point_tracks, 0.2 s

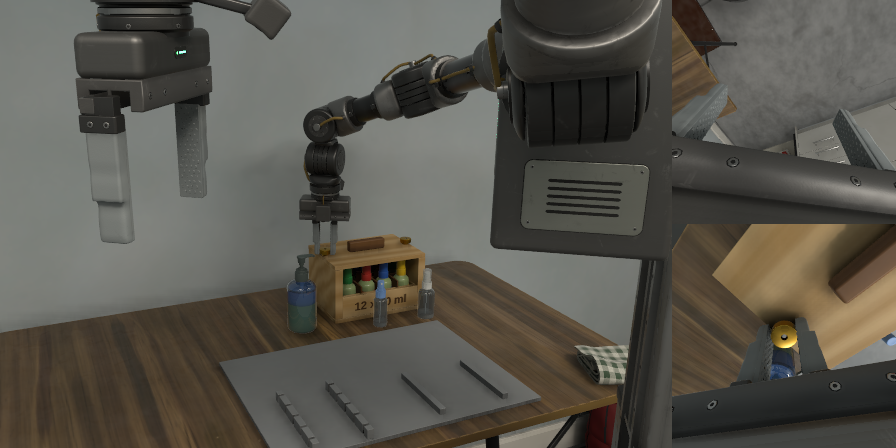R -24 56 1656, -1 95 30, 99 4 -10, 25. L -130 -17 533, 0 96 29, -23 28 -93, 110. Base. Camera 1441, 0 -96 -29
0: (324.3, 196.6, 1.621)
1: (314.5, 247.1, 1.658)
2: (334.0, 247.9, 1.654)
10: (145.7, 30.3, 0.497)
11: (112.0, 225.4, 0.472)
12: (194.3, 179.5, 0.593)
base: (0.000, 0.000, 0.000)

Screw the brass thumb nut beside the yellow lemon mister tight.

0: (323.7, 196.9, 1.619)
1: (316.6, 246.3, 1.665)
2: (330.8, 249.6, 1.643)
10: (145.8, 30.6, 0.496)
11: (112.0, 226.2, 0.471)
12: (194.5, 180.0, 0.592)
